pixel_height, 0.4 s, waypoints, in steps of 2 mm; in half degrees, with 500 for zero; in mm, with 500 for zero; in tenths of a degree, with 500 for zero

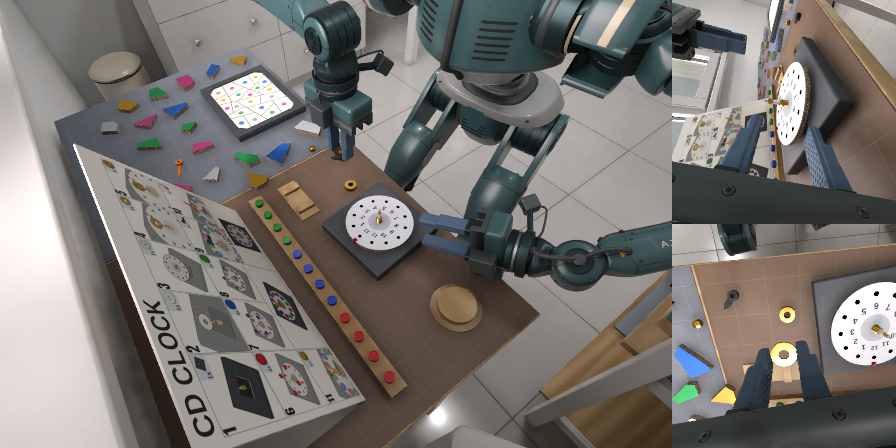R -20 461 500, 0 100 1, 68 0 -74, 25. L 122 514 350, -85 23 48, 20 97 -12, 44. Base. Camera 1332, -5 81 58, 100 6 0

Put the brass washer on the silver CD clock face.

R364171435500502500495 L424226411457529523481 B500500500
